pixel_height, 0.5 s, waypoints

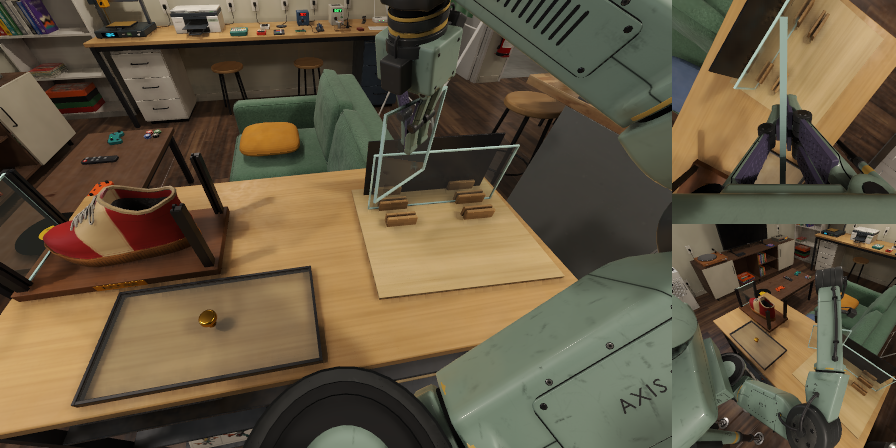R 120 211 389, 20 96 18, 67 0 -74, 3. Base. Head 6 47. Camera 467, 0 73 69, 100 0 0

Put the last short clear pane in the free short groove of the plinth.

R334125287499462501497 B500500500
